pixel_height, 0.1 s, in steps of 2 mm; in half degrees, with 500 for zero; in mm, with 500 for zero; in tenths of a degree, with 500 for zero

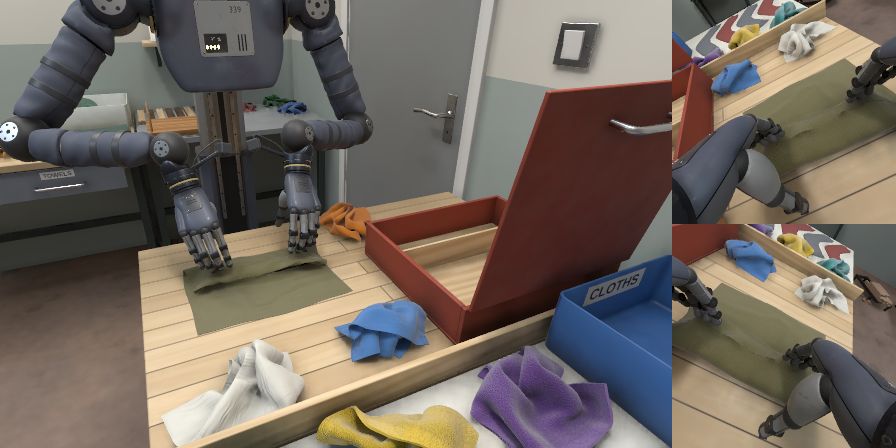R -241 448 748, 16 96 21, 41 13 -90, 90, tips 15 -6 125, 21 100 126, 4 99 125, -12 100 122, -28 100 105. L -108 447 808, -28 96 1, -42 -13 90, 89, tips 15 5 125, 21 -99 125, 4 -99 125, -13 -99 121, -28 -99 105. Base. Camera 1304, 0 46 89, 100 -1 0

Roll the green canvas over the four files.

R219249424501500500500t500500500i500500500m500500500r500500500l500500500 L284234427501500500499t500500500i500500500m500500500r500500500l500500500 B500500500
